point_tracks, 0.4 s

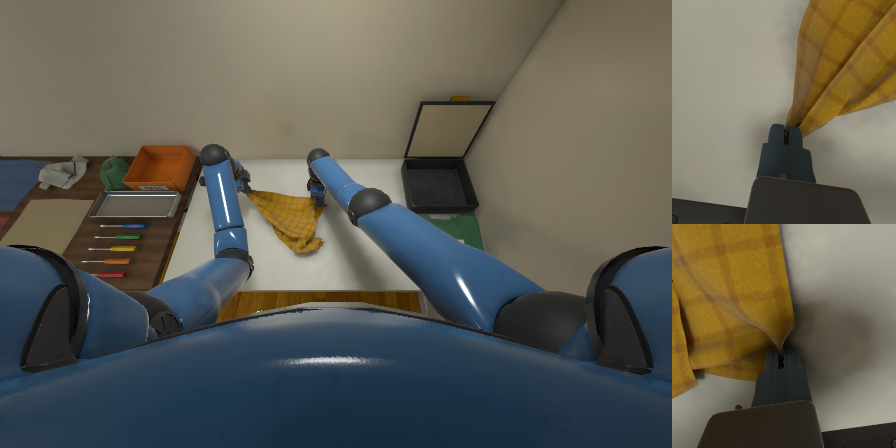R -63 -85 922, -3 56 83, 21 -81 55, 3. L -342 -132 855, 1 26 97, 17 95 -26, 2. Base. Head 0 63. Camera 796, 0 -46 -89
0: (318.7, 181.4, 0.823)
1: (318.9, 204.3, 0.916)
2: (320.3, 200.2, 0.929)
10: (230.9, 173.6, 0.739)
11: (245.5, 191.1, 0.852)
12: (245.1, 185.8, 0.858)
base: (0.000, 0.000, 0.000)
head: (0.003, 1.098)

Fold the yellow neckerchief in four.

0: (319.1, 181.3, 0.824)
1: (319.2, 204.4, 0.916)
2: (320.4, 200.8, 0.928)
10: (230.9, 173.6, 0.739)
11: (245.5, 191.2, 0.852)
12: (245.1, 185.6, 0.858)
